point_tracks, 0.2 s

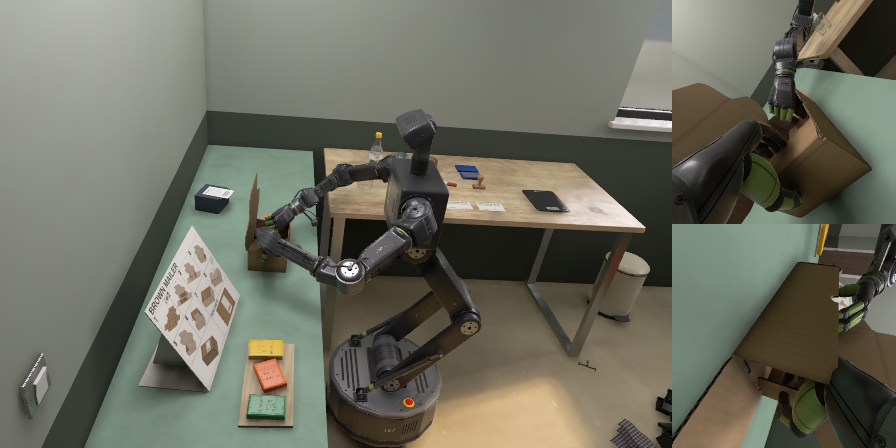R -289 25 2081, -87 34 35, -16 49 -86, 0, tips 14 34 108, 20 47 107, 6 46 65, -10 43 56, -22 42 51. L -261 95 1896, -34 59 73, -6 76 -64, 64, tips 14 -5 124, 20 -84 125, 4 -85 125, -12 -82 122, -28 -83 109. Base. Camera 1130, 9 -86 -50
0: (288.2, 219.2, 2.039)
1: (263.8, 228.1, 2.090)
2: (262.4, 230.6, 2.073)
3: (0.014, 0.034, 0.108)
4: (0.020, 0.047, 0.107)
5: (0.006, 0.046, 0.065)
6: (-0.010, 0.043, 0.056)
7: (-0.022, 0.042, 0.051)
10: (271.8, 230.0, 1.808)
11: (261.8, 258.4, 1.869)
12: (265.2, 240.1, 1.923)
13: (0.014, -0.005, 0.124)
14: (0.020, -0.084, 0.125)
15: (0.004, -0.085, 0.125)
16: (-0.012, -0.082, 0.122)
17: (-0.028, -0.083, 0.109)
base: (0.000, 0.000, 0.000)

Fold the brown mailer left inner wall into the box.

0: (288.8, 222.5, 2.044)
1: (263.9, 230.2, 2.094)
2: (262.5, 232.7, 2.077)
3: (0.019, 0.053, 0.095)
4: (0.023, 0.035, 0.096)
5: (0.006, 0.046, 0.064)
6: (-0.010, 0.042, 0.056)
10: (271.8, 227.7, 1.829)
11: (262.2, 257.2, 1.878)
12: (264.5, 243.9, 1.930)
13: (0.016, -0.010, 0.125)
14: (0.021, -0.084, 0.125)
15: (0.004, -0.084, 0.125)
16: (-0.012, -0.081, 0.122)
